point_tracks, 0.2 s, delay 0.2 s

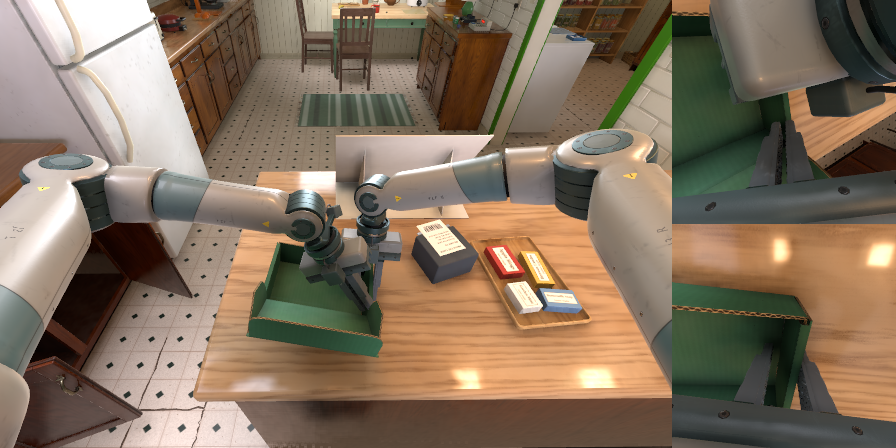R 71 167 735, -3 87 50, 100 7 -6, 30. L 62 170 656, 45 71 54, 89 -27 -37, 6. Base. Camera 661, 0 -72 -70
0: (368.7, 251.4, 0.676)
1: (353.9, 291.4, 0.737)
2: (374.7, 293.2, 0.733)
10: (339.3, 266.5, 0.592)
11: (369.5, 300.9, 0.652)
12: (358.3, 303.1, 0.661)
base: (0.000, 0.000, 0.000)

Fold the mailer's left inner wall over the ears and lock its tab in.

0: (371.7, 221.3, 0.638)
1: (356.1, 266.3, 0.698)
2: (377.9, 268.0, 0.695)
10: (323.8, 247.2, 0.567)
11: (352.1, 286.5, 0.630)
12: (339.9, 288.4, 0.638)
base: (0.000, 0.000, 0.001)
